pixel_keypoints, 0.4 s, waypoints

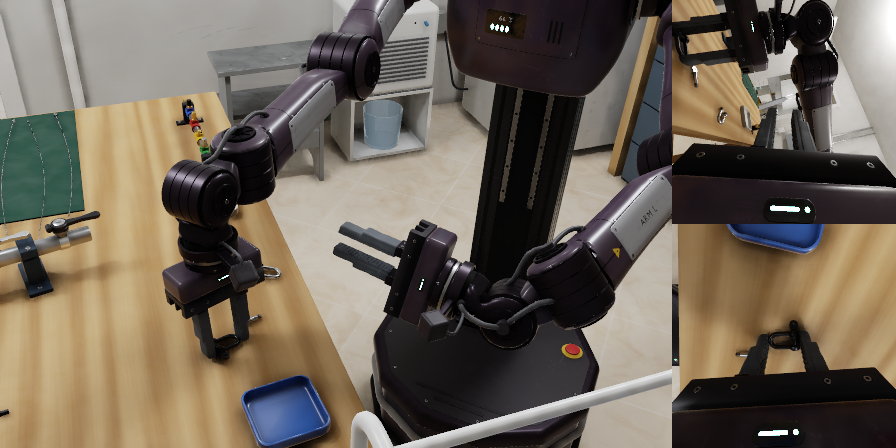R -140 144 920, 5 85 52, -77 36 -52, 39. L 14 21 883, -88 -38 29, 25 -87 -42, 19. Camera 665, 1 -82 -58

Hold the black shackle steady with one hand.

R377531492404641487371665492 L601584500
